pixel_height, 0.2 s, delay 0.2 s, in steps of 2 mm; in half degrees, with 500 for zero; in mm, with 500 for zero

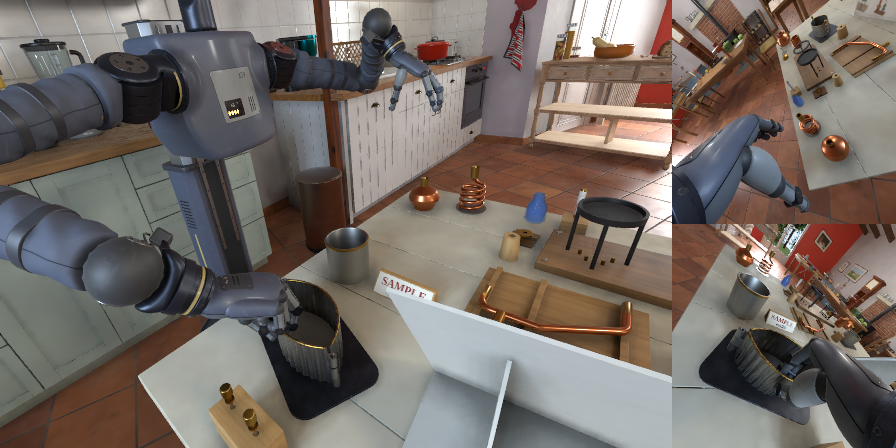R -120 362 354, 17 98 9, 91 -19 37, 1, tips 15 38 125, 24 53 126, 6 55 125, -10 43 56, -22 42 51. L 190 163 907, 0 100 0, -87 0 49, 96, tips 15 12 123, 21 -106 124, 4 -106 125, -12 -107 122, -28 -104 102. Camera 1181, -4 48 88, 100 9 0

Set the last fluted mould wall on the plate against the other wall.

R276328410500500500514t500493500i500510500m500508500r500498504l500499504 L413106509
